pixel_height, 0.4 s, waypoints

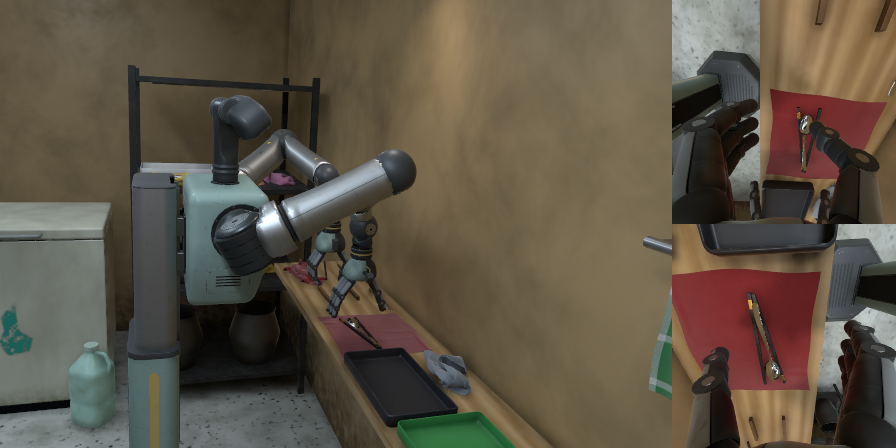R 95 586 1496, 0 100 0, -95 0 -32, 126, tips 0 -76 145, 23 75 146, 0 74 147, -23 74 147. L 11 559 1665, 1 100 0, 95 -1 31, 59, tips 0 39 145, 23 -38 146, 0 -38 147, -23 -37 147. Base. Camera 691, 1 23 97, 100 -6 0

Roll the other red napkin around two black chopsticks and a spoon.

R354304105500500501500t500500500i500500500m500500500r500501499 L328276132499500500501t500500500i500501500m500500500r500500500 B500484500
